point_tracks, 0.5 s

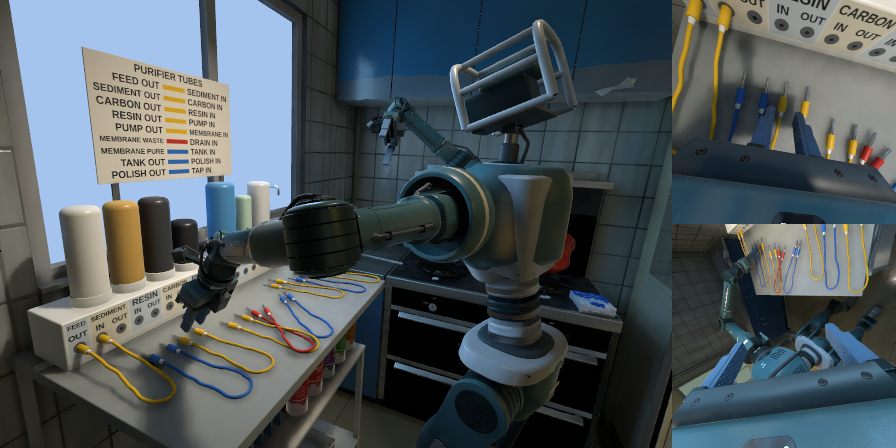R 159 -245 1090, -31 81 -50, 20 57 80, 110. L -305 209 715, -49 78 39, 43 -18 89, 26. Base. Camera 431, 4 -98 -22
0: (391.9, 123.5, 1.150)
1: (382.0, 132.1, 1.038)
2: (385.3, 162.1, 1.142)
10: (211.7, 280.6, 0.668)
11: (201.0, 315.9, 0.736)
12: (183.5, 325.4, 0.695)
base: (0.000, 0.000, 0.000)

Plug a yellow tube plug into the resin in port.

10: (206.1, 296.9, 0.681)
11: (196.1, 330.1, 0.749)
12: (178.7, 340.2, 0.708)
